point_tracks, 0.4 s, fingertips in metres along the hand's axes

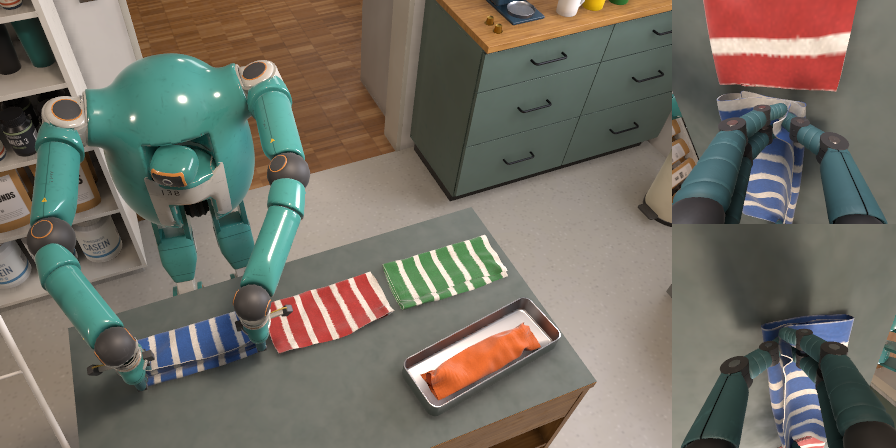R -427 332 1317, -7 45 89, -32 -86 40, 0, tips 0 -3 146, 12 3 146, -12 4 148. L -180 260 1374, -7 45 89, 32 86 -41, 0, tips 0 4 146, 12 -4 146, -12 -3 147. Base. Camera 2101, -1 -66 -76
0: (129.0, 360.0, 1.210)
1: (142.8, 377.4, 1.313)
2: (141.1, 368.7, 1.321)
3 thumb: (0.000, -0.003, 0.146)
4 index: (0.012, 0.003, 0.146)
5 middle: (-0.012, 0.004, 0.148)
10: (254.1, 319.7, 1.268)
11: (258.0, 339.7, 1.370)
12: (255.7, 331.6, 1.379)
13 thumb: (0.000, 0.004, 0.146)
14 index: (0.012, -0.004, 0.146)
15 middle: (-0.012, -0.003, 0.147)
base: (0.000, 0.000, 0.000)

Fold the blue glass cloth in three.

0: (129.5, 362.9, 1.206)
1: (144.0, 384.0, 1.305)
2: (141.1, 368.7, 1.320)
3 thumb: (0.000, -0.018, 0.146)
4 index: (0.012, 0.017, 0.147)
5 middle: (-0.012, 0.017, 0.146)
10: (255.5, 321.8, 1.263)
11: (259.8, 345.8, 1.361)
12: (255.8, 331.6, 1.376)
13 thumb: (0.000, 0.018, 0.146)
14 index: (0.012, -0.017, 0.147)
15 middle: (-0.012, -0.017, 0.147)
